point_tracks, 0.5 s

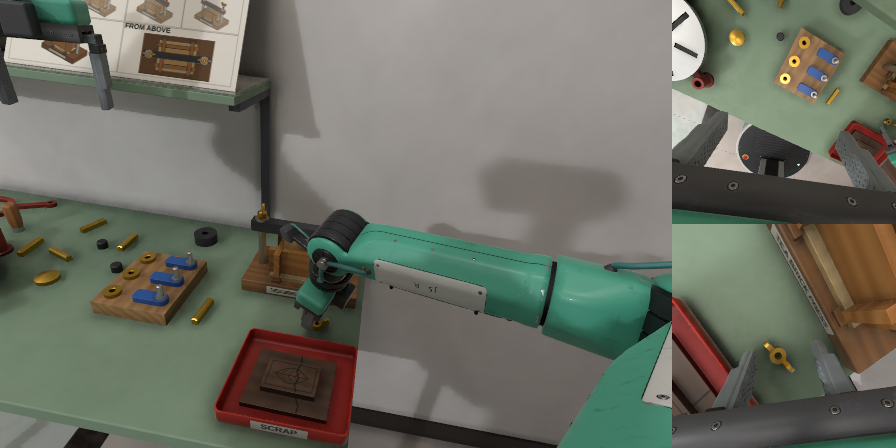R -35 157 640, -19 64 75, 50 -59 63, 56. L -387 -176 486, -10 86 50, 98 0 20, 110. Camera 503, 10 -86 -50
0: (327.7, 274.3, 0.551)
1: (304.6, 324.8, 0.616)
2: (326.6, 293.9, 0.664)
10: (27.8, -5.9, 0.426)
11: (108.6, 99.7, 0.499)
12: (2.5, 93.0, 0.473)

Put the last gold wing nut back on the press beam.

0: (321.3, 256.5, 0.577)
1: (315.9, 321.4, 0.614)
2: (316.3, 297.6, 0.665)
10: (27.7, -5.9, 0.426)
11: (108.5, 99.7, 0.499)
12: (2.4, 93.1, 0.473)
